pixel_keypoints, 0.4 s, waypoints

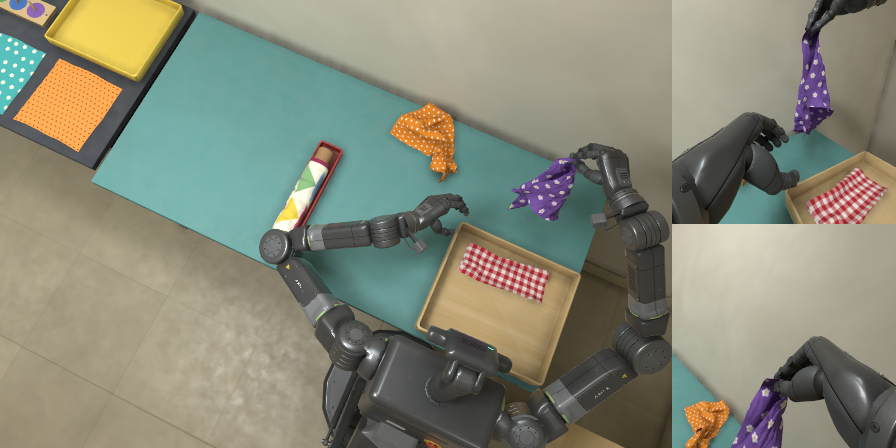R 542 -151 1229, -38 -35 86, 7 -94 -35, 0, tips 14 38 126, 21 49 125, 4 48 126, -12 47 122, -27 49 109. L 319 -7 1436, 72 29 63, -50 85 17, 46, tips 15 -17 124, 21 -77 125, 4 -78 125, -13 -77 122, -28 -79 110. Base. Camera 1626, 1 -28 -96

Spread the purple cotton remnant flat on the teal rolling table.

R781421500t502518494i499491497m500495497r500500500l500500500 L592473500614508500626481500t500499500i500500500m500500500r500500500l500501500 B500500500
